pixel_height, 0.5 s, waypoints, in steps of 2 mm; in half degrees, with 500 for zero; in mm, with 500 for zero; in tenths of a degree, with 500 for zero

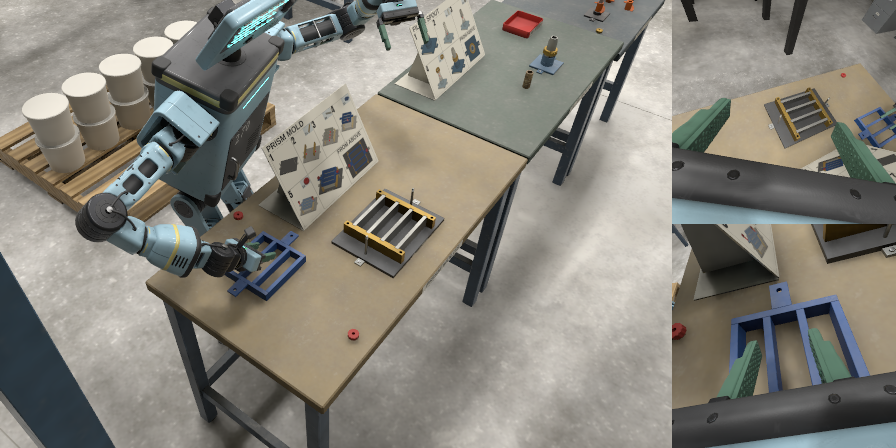R -198 1352 1174, 48 59 66, 81 0 -59, 52. L 217 947 1638, 27 57 -77, -94 0 -33, 110. Base. Camera 2278, 1 73 69, 100 -1 0

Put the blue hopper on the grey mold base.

R264262437499500500534 L406041666
